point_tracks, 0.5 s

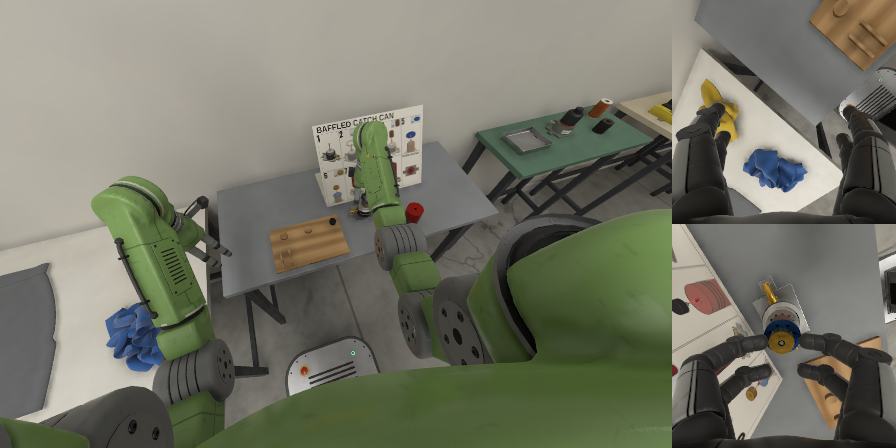R 93 -98 833, 0 54 84, -10 84 -53, 29, tips 18 -23 131, 18 23 130, -18 22 131, -18 -22 130. L -360 49 616, -10 32 94, 81 57 -11, 126, tips 18 74 147, 18 -74 147, -18 -74 147, -18 74 147. Base. Head -17 57. Camera 743, 0 -54 -84
0: (364.1, 171.8, 0.732)
1: (360.8, 190.6, 0.847)
2: (360.3, 201.2, 0.820)
3: (0.018, -0.023, 0.131)
4: (0.018, 0.023, 0.130)
5: (-0.018, 0.022, 0.131)
6: (-0.018, -0.022, 0.130)
10: (175.9, 228.1, 0.503)
11: (221.3, 257.5, 0.608)
12: (180.3, 225.7, 0.624)
13: (0.018, 0.074, 0.147)
14: (0.018, -0.074, 0.147)
15: (-0.018, -0.074, 0.147)
16: (-0.018, 0.074, 0.147)
base: (0.000, 0.000, 0.000)
head: (-0.305, 1.003)

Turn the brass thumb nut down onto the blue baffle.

0: (367.9, 175.7, 0.723)
1: (357.6, 197.1, 0.830)
2: (370.2, 201.9, 0.819)
4: (0.018, 0.023, 0.131)
6: (-0.018, -0.022, 0.131)
10: (176.0, 228.0, 0.503)
11: (221.4, 257.5, 0.608)
12: (180.4, 225.7, 0.624)
